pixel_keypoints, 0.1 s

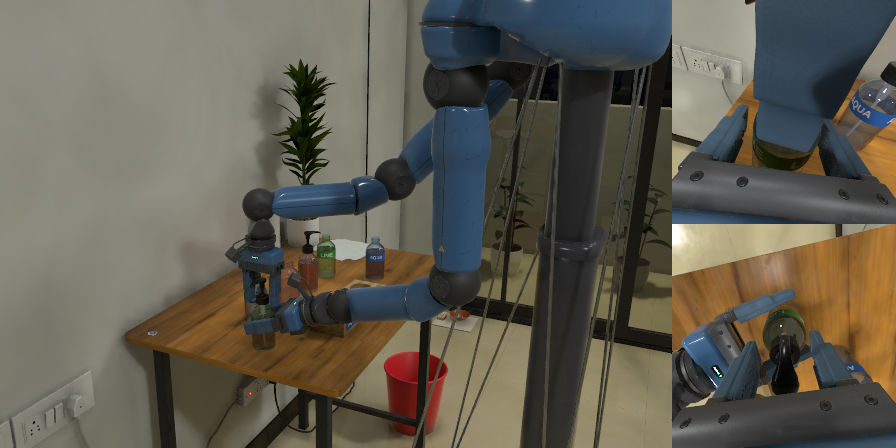R -170 171 1541, 0 95 30, -90 -14 42, 56. L -185 226 1564, -91 19 36, 30 -28 91, 78. Base. Camera 1500, 1 -95 -30

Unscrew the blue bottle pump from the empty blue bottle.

R424531499440608498412599499 L469630498 B500500500
